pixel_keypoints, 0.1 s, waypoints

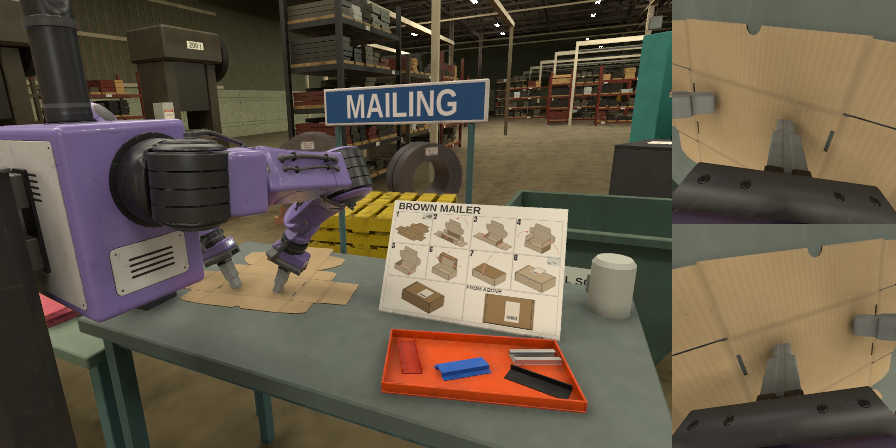R -153 169 1139, -34 86 38, -88 -43 19, 0. L -278 163 1180, 43 89 12, -84 35 40, 0. Base. Camera 476, -4 -96 -27

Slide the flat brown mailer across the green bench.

R449548456440608461434602462 L378535480394597478400592472 B500500500
